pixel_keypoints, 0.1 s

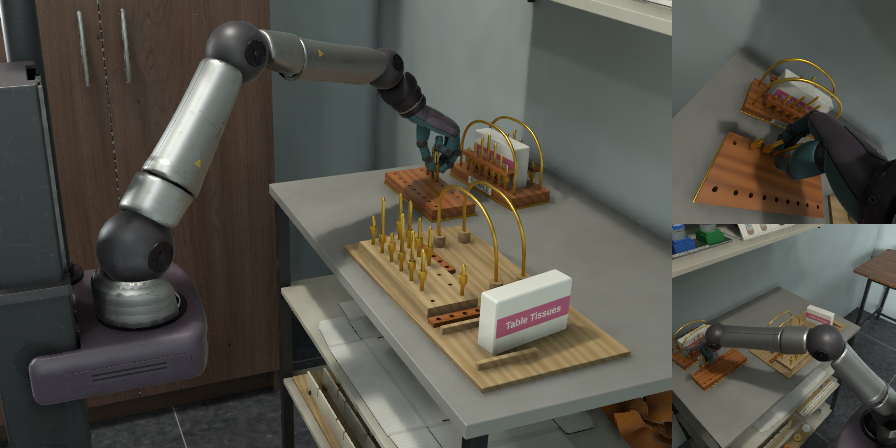R 202 -119 1762, 2 91 41, 99 -9 15, 5, tips 15 36 124, 24 56 126, 6 57 126, -10 43 56, -22 42 51. Base. Camera 668, 0 -91 -41

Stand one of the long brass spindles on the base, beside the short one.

R601328501591414501606412501t500497500i500504500m500503500r500499500l501499501
